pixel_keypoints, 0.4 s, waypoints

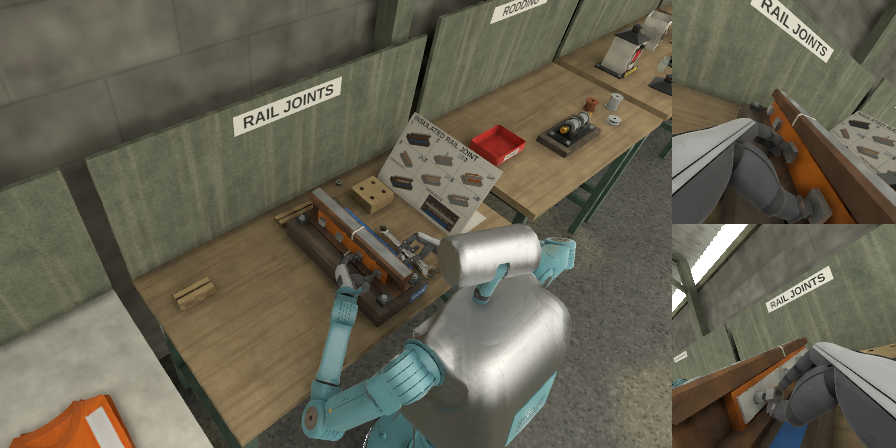R 217 104 1576, -82 55 -15, -57 -79 20, 9, tips 15 30 124, 15 63 126, 7 45 62. L 84 137 1534, 66 -20 72, 68 58 -45, 72, tips 14 -3 124, 24 -90 126, 7 -90 126. Base. Camera 1329, 8 -67 -74

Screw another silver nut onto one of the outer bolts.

R595515500567550501564543499t502517495i502483495m500500500 L502579501538578499514548502t502500500i500500500m500500500 B500500500
